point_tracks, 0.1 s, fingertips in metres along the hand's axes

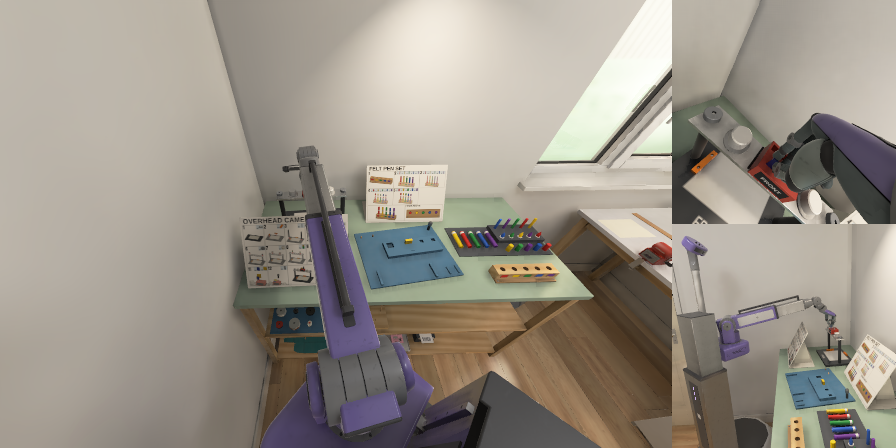R -134 -178 1022, 1 70 72, -18 -70 69, 0, tips 16 42 122, 24 56 121, 6 53 123, -9 30 74, -18 31 67. Base. Head -49 44. Camera 1667, 0 -72 -69
0: (302.4, 159.8, 0.936)
1: (305.5, 185.0, 1.015)
2: (305.1, 182.4, 1.029)
3 thumb: (0.016, 0.042, 0.122)
4 index: (0.024, 0.056, 0.121)
5 middle: (0.006, 0.053, 0.123)
6 ring: (-0.009, 0.030, 0.074)
7 little: (-0.018, 0.031, 0.067)
base: (0.000, 0.000, 0.000)
head: (-0.847, 0.759)

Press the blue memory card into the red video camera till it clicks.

0: (302.5, 161.4, 0.940)
1: (305.6, 186.3, 1.019)
2: (305.2, 183.7, 1.033)
3 thumb: (0.019, 0.067, 0.109)
4 index: (0.022, 0.044, 0.117)
5 middle: (0.005, 0.039, 0.116)
6 ring: (-0.008, 0.029, 0.071)
7 little: (-0.016, 0.031, 0.063)
